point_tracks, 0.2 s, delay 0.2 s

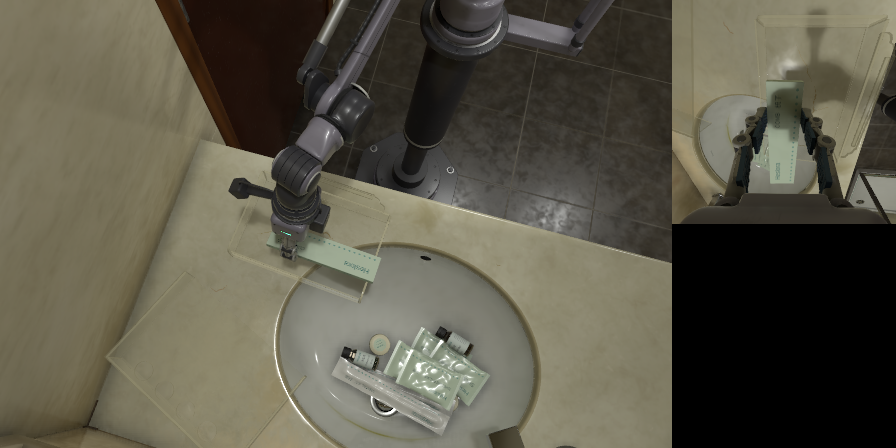R -66 24 831, -7 38 92, 34 -86 38, 44. Camera 1712, 0 -28 -96
0: (295.4, 208.5, 0.720)
1: (288.3, 254.6, 0.819)
2: (302.5, 221.1, 0.843)

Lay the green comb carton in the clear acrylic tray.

0: (282.2, 201.8, 0.780)
1: (280.6, 236.3, 0.888)
2: (292.4, 207.8, 0.903)
